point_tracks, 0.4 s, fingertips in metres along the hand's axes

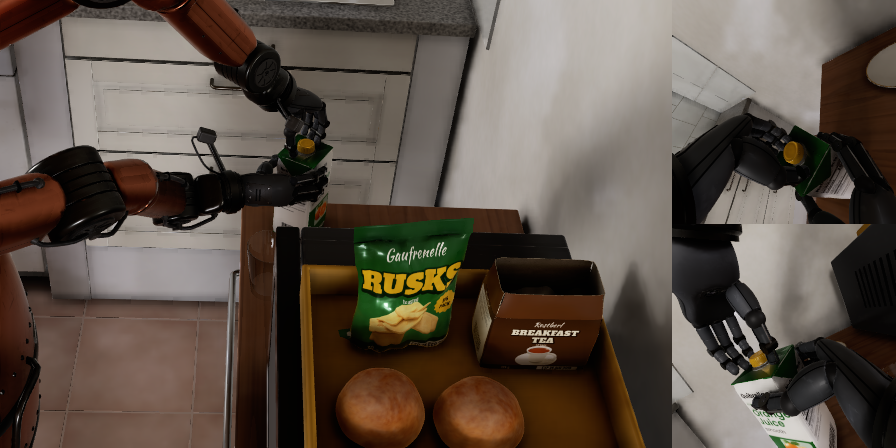R -54 -90 1552, 49 -40 77, 87 31 -39, 58, tips 18 4 105, 17 76 105, 2 75 105, -10 75 102. L -49 -125 1537, -5 74 67, -69 46 -56, 36, tips 16 -13 104, 18 -62 105, 3 -62 106, -11 -62 102. Camera 2019, 9 -73 -68
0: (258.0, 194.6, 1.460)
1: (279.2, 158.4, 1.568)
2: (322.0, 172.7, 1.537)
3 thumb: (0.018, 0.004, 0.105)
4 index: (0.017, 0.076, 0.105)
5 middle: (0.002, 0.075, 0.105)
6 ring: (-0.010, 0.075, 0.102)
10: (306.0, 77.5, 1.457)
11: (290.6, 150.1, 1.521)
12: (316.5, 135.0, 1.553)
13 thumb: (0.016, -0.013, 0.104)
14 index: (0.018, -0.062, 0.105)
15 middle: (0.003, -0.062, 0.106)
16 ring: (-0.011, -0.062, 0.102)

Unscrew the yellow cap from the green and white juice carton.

0: (257.0, 195.3, 1.464)
1: (281.5, 160.7, 1.570)
2: (316.2, 172.4, 1.545)
3 thumb: (0.017, 0.047, 0.094)
4 index: (0.016, 0.051, 0.102)
5 middle: (0.003, 0.060, 0.103)
6 ring: (-0.009, 0.069, 0.102)
10: (305.6, 77.4, 1.459)
11: (288.4, 148.9, 1.525)
12: (319.1, 137.8, 1.550)
13 thumb: (0.017, -0.012, 0.105)
15 middle: (0.004, -0.062, 0.106)
